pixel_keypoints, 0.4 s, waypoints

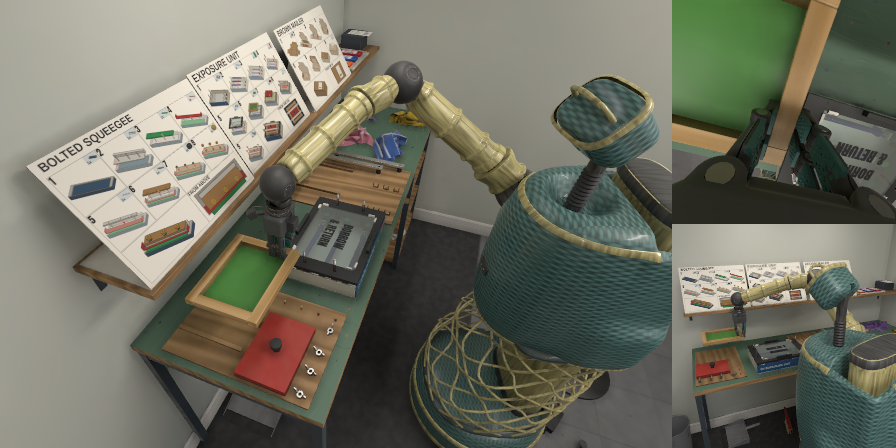R -157 69 1020, -7 72 69, 34 -63 70, 25. Camera 937, 2 -74 -68

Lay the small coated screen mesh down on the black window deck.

R486455582483504584486497567
